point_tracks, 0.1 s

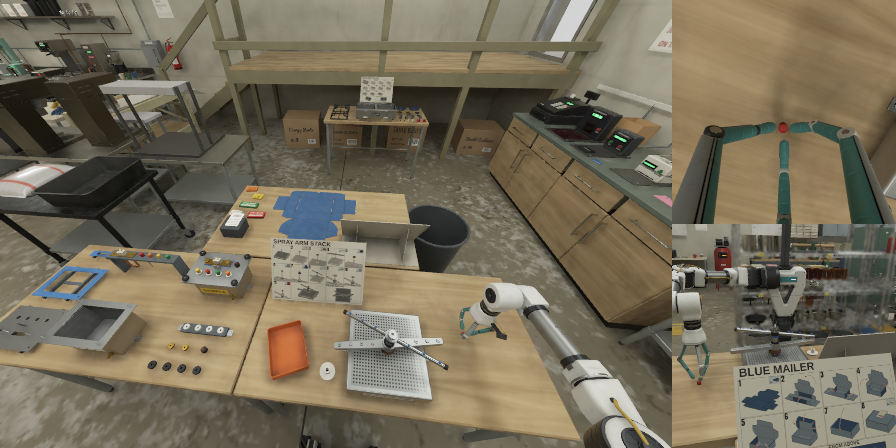R 527 438 910, 0 73 69, -96 -20 21, 24, tips 0 -21 198, 15 9 197, -15 9 198. Base. Camera 982, -1 -73 -68
0: (477.5, 318.1, 0.827)
1: (470.5, 332.5, 0.905)
2: (458.8, 329.3, 0.914)
3: (0.000, -0.021, 0.198)
4: (0.015, 0.009, 0.197)
5: (-0.015, 0.009, 0.198)
base: (0.000, 0.000, 0.000)

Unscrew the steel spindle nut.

0: (480.1, 315.1, 0.811)
1: (473.9, 330.4, 0.888)
2: (459.9, 326.6, 0.898)
3: (0.000, -0.024, 0.200)
4: (0.017, 0.010, 0.199)
5: (-0.018, 0.010, 0.200)
